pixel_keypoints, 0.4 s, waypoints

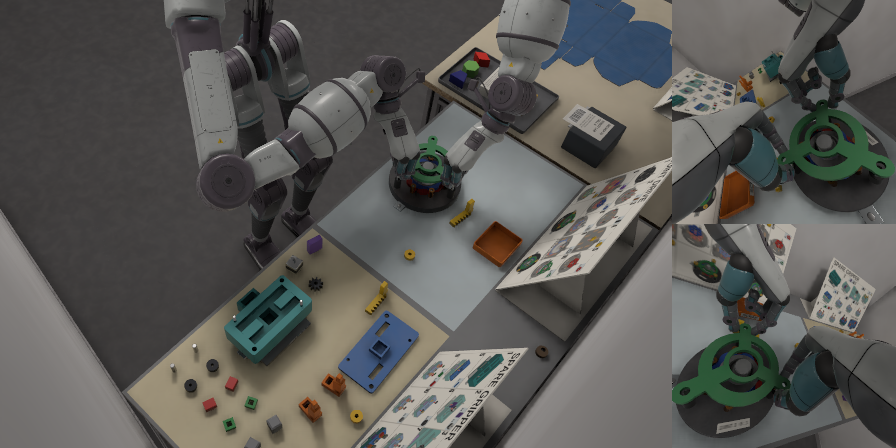R 160 -137 1670, -1 54 84, 30 81 -51, 9, tips 21 37 153, 24 77 155, 9 56 79. L 294 -114 1657, -4 52 85, 67 -62 41, 9, tips 22 -38 153, 23 -79 155, 9 -56 78. Base. Camera 2249, 3 -56 -83

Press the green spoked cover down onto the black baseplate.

R567370500561412498564421501t501509498i501492498m500499500 L627385500620427499615433501t501491497i501509498m500500500 B500500500
